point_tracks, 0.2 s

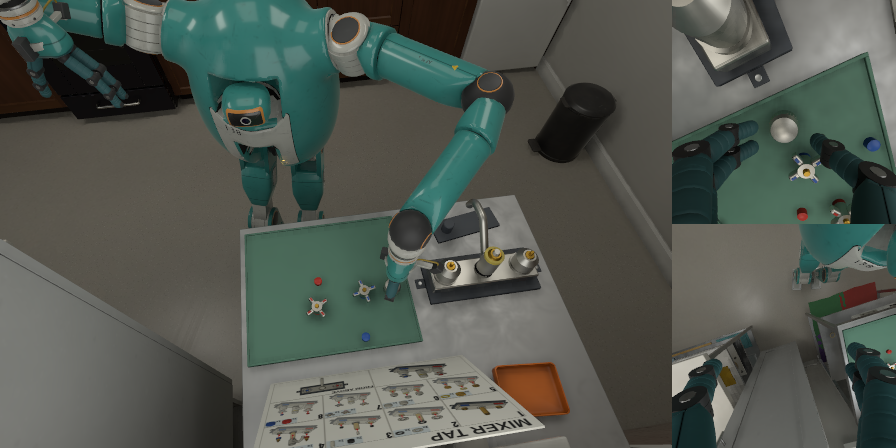R -478 -246 715, 1 50 86, 99 10 -8, 126, tips 0 -75 146, 12 74 147, -12 74 147. L 133 128 865, 2 50 87, -33 82 -46, 53, tips 0 36 145, 12 -35 147, -12 -34 146. Base. Camera 877, -1 -50 -86
0: (35.7, 32.2, 0.611)
1: (43.6, 89.1, 0.720)
2: (116.9, 95.1, 0.709)
3: (0.000, -0.075, 0.146)
4: (0.012, 0.074, 0.147)
5: (-0.012, 0.074, 0.147)
10: (400.5, 257.1, 0.761)
11: (389.3, 294.0, 0.848)
12: (397.7, 265.3, 0.882)
13: (0.000, 0.036, 0.145)
14: (0.012, -0.035, 0.147)
15: (-0.012, -0.034, 0.146)
base: (0.000, 0.000, 0.000)

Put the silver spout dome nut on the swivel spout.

0: (35.8, 32.4, 0.611)
1: (43.7, 89.2, 0.721)
2: (117.0, 95.3, 0.710)
10: (399.0, 258.2, 0.764)
11: (388.0, 295.0, 0.850)
12: (396.4, 266.1, 0.885)
